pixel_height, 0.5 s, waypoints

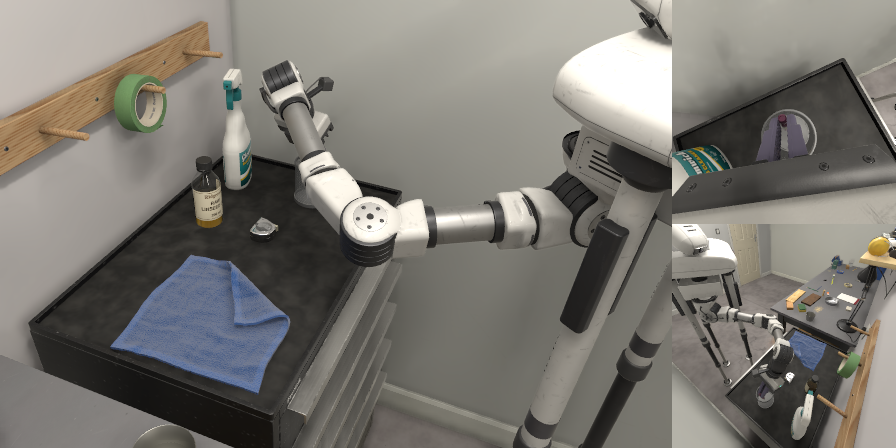R -13 632 1161, 30 85 42, 83 -2 -56, 10. Camera 754, 3 58 81, 100 -5 0

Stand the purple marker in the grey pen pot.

R316162088500500500490
